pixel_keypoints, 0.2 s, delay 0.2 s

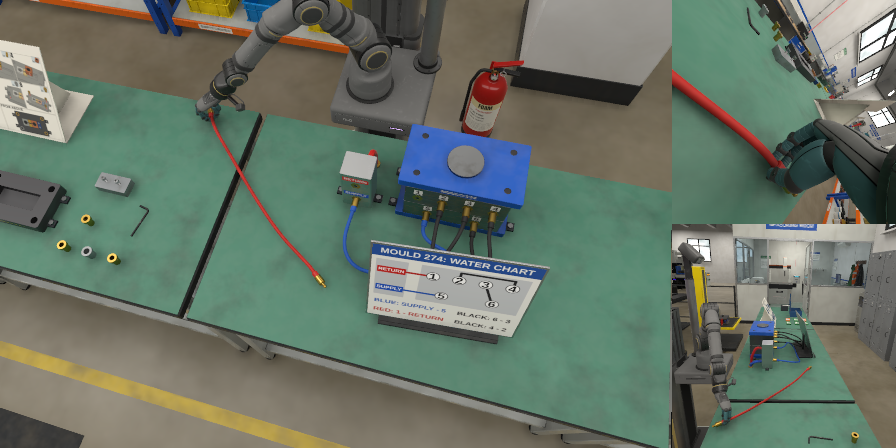R -394 -339 1551, -6 27 96, -96 25 -13, 9, tips 13 26 104, 20 46 105, 4 49 106. Base. Camera 1268, -7 -40 -91

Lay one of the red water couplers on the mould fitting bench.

R367309500381337500369341500t500496500i498510500m500507499
